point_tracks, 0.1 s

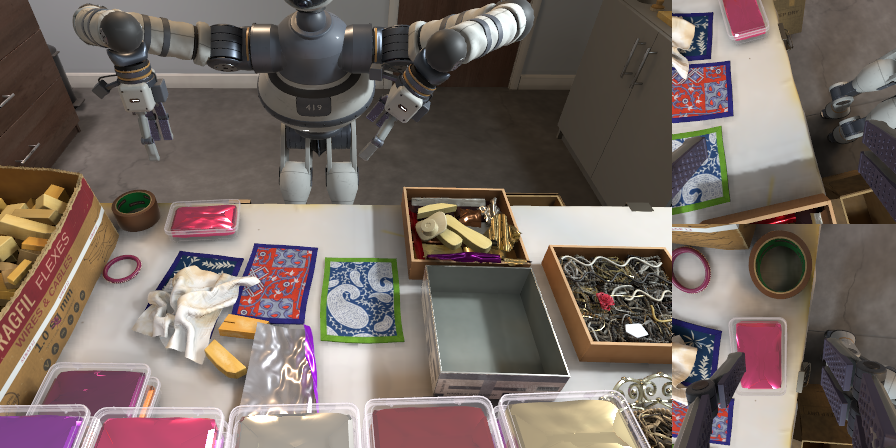R -376 -170 983, 1 73 68, -7 -68 73, 67. L 67 -172 949, -52 53 67, 23 -66 71, 120. Camera 749, 0 -73 -68
0: (139.1, 89.2, 0.902)
1: (151.5, 153.9, 0.951)
2: (160.2, 131.1, 1.015)
10: (404.5, 96.1, 0.869)
11: (373.8, 120.6, 0.999)
12: (361.1, 157.6, 0.900)

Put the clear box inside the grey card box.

0: (108.4, 78.5, 0.887)
1: (119.7, 150.4, 0.923)
2: (135.2, 117.0, 1.015)
10: (374.1, 103.7, 0.880)
11: (344.4, 127.1, 1.007)
12: (332.3, 164.6, 0.906)
